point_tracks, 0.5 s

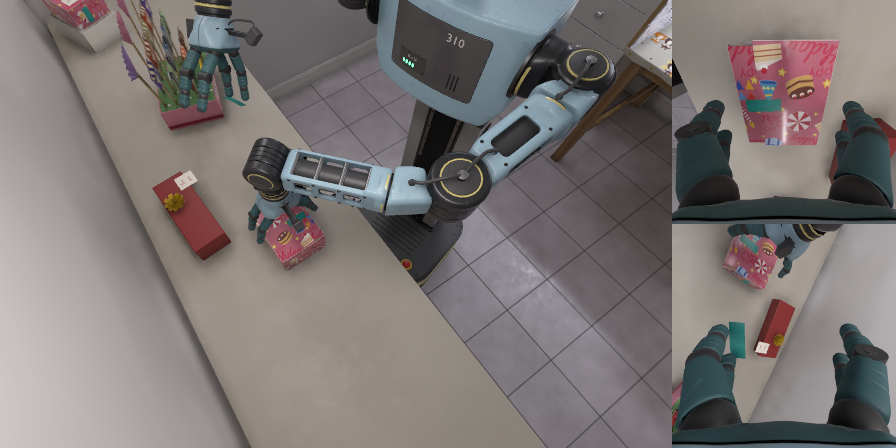R -223 -238 687, -12 86 50, -35 43 -83, 112, tips 19 -66 131, 19 66 131, -19 66 131, -19 -66 131. L -117 -16 815, -1 37 93, -83 51 -22, 112, tips 19 69 130, 19 -69 129, -19 -69 129, -19 69 129. Base. Camera 1680, -2 -43 -90
0: (213.1, 23.5, 0.627)
1: (236.0, 91.1, 0.741)
2: (192.0, 101.6, 0.632)
3: (0.019, -0.066, 0.131)
4: (0.019, 0.066, 0.131)
5: (-0.019, 0.066, 0.131)
6: (-0.019, -0.066, 0.131)
10: (274.7, 191.2, 0.704)
11: (256.2, 231.1, 0.801)
12: (307.3, 200.9, 0.830)
13: (0.019, 0.069, 0.130)
14: (0.019, -0.069, 0.129)
15: (-0.019, -0.069, 0.129)
16: (-0.019, 0.069, 0.129)
base: (0.000, 0.000, 0.000)

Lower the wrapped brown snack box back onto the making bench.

0: (219.7, 28.1, 0.634)
1: (241.4, 94.3, 0.749)
2: (198.8, 105.2, 0.640)
10: (275.5, 191.6, 0.695)
11: (260.0, 228.4, 0.795)
12: (303.0, 201.0, 0.820)
13: (0.019, 0.054, 0.131)
14: (0.019, -0.054, 0.131)
15: (-0.019, -0.054, 0.131)
16: (-0.019, 0.054, 0.131)
